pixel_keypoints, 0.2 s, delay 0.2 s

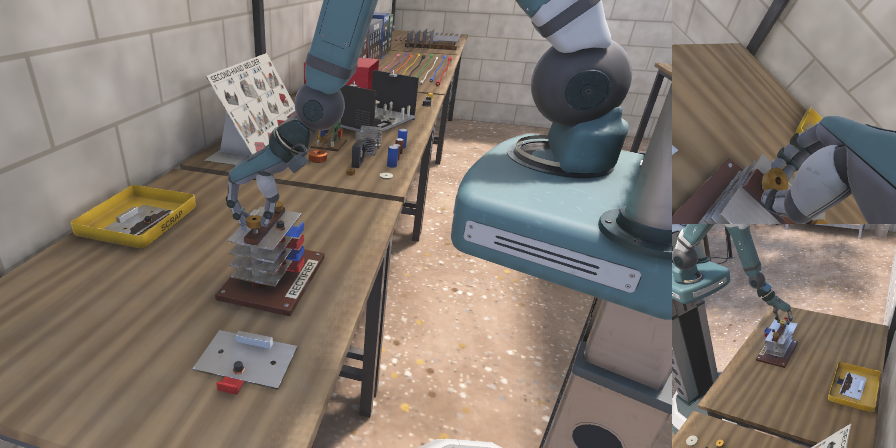R -144 -11 818, -3 87 49, -97 -15 20, 21, tips 15 28 124, 23 65 125, 7 64 125. Base. Camera 552, 2 -87 -49

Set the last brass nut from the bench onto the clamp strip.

R414400505425497506411493502t502519494i498490497m500491497 B500500500
